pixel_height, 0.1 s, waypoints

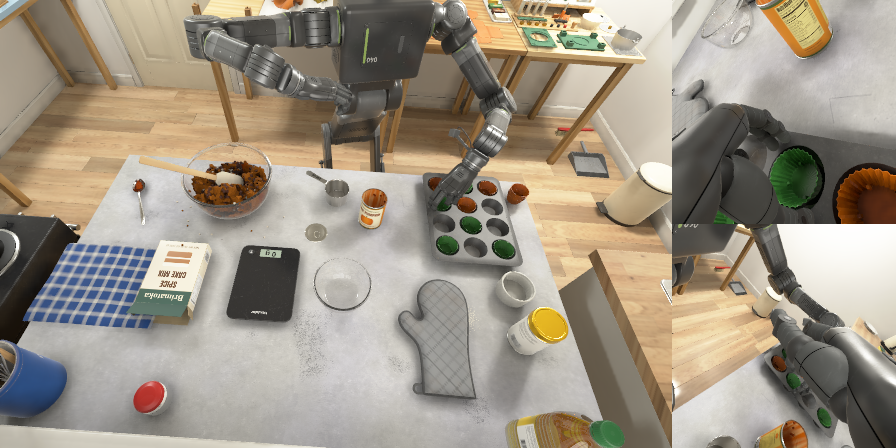R 0 562 754, 24 97 9, 90 -26 34, 0, tips 64 96 80, 23 81 105, 5 84 111, -13 78 106, -32 68 91. L 372 817 678, 0 100 0, 76 0 65, 69, tips 15 -5 124, 24 -89 126, 6 -88 125, -10 -40 65, -21 -39 59. Base. Camera 865, 3 82 57, 100 -4 0

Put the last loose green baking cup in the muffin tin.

R326113302500501500500t500500500i500500500m500500500r500500500l500500500 L443195064500500500501t500500500i500500500m500499500r500500501l500500500 B500500500
